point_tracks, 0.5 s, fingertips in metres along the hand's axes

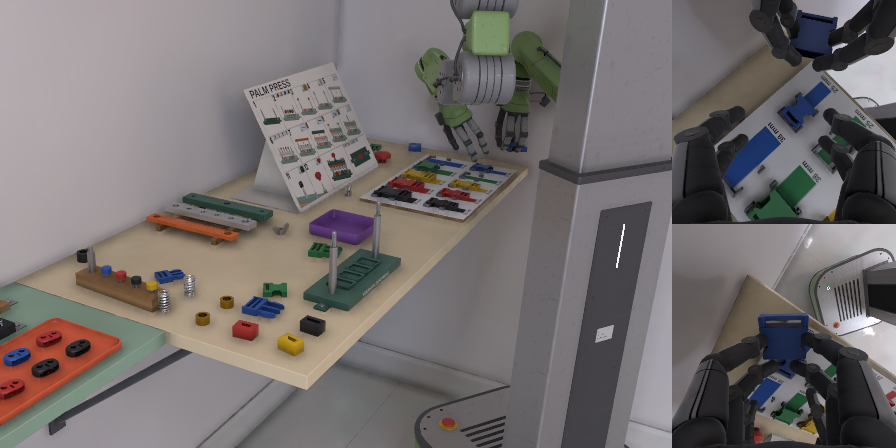R 458 -211 2147, -9 93 37, 13 37 -92, 28, tips 18 -22 147, 18 22 146, -18 14 144, -18 -15 145. L 356 -204 2146, 44 76 48, 32 37 -87, 87, tips 18 52 147, 18 -52 147, -18 -52 147, -18 51 147. Base. Camera 657, 4 -93 -37
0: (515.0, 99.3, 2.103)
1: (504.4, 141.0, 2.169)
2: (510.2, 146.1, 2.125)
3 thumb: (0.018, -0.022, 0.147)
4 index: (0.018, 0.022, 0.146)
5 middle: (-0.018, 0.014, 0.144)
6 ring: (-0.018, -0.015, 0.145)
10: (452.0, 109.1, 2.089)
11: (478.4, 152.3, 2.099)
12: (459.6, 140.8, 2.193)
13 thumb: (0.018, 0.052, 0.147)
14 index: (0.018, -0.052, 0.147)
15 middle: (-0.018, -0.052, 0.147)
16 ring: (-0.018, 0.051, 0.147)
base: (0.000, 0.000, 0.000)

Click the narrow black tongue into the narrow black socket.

0: (515.3, 99.3, 2.104)
1: (505.6, 141.9, 2.162)
2: (509.6, 145.4, 2.133)
3 thumb: (0.018, -0.016, 0.145)
4 index: (0.018, 0.013, 0.144)
5 middle: (-0.018, 0.013, 0.145)
6 ring: (-0.018, -0.014, 0.144)
10: (452.3, 109.1, 2.089)
11: (478.7, 152.2, 2.099)
12: (459.9, 140.8, 2.193)
13 thumb: (0.018, 0.051, 0.147)
base: (0.000, 0.003, 0.039)
